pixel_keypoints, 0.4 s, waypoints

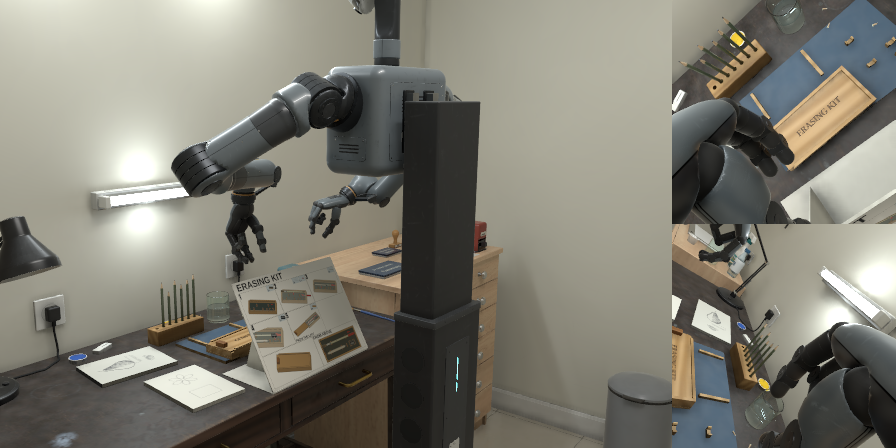R -54 23 2076, -35 94 4, -85 -30 -43, 17, tips 17 23 123, 26 70 125, 6 44 75, -13 41 66. L -214 76 1751, 41 89 -18, 65 -43 -63, 49, tips 16 -14 123, 27 -80 125, 6 -80 125, -13 -40 67. Base. Camera 696, 0 -98 -19

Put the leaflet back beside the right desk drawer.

R495456500488513501476506499t501500501i500501500m500500500r500500500 L358467460381527463364539468t500500500i500501500m500500500r500500500 B500500500
